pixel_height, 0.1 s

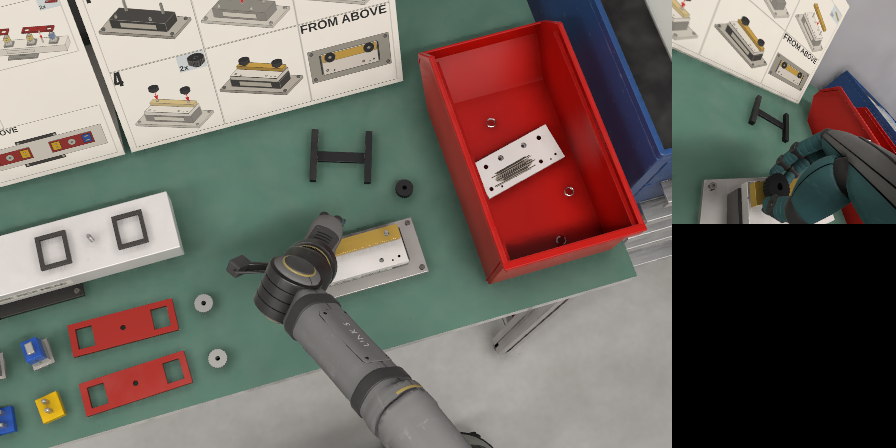R -10 1194 336, -1 100 1, 46 0 89, 17, tips 11 24 104, 21 54 105, 5 55 105. Base. Camera 1264, 1 95 30, 100 -1 0

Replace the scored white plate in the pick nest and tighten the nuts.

R320248071500500500485t507515495i498493498m500492497 B500500500
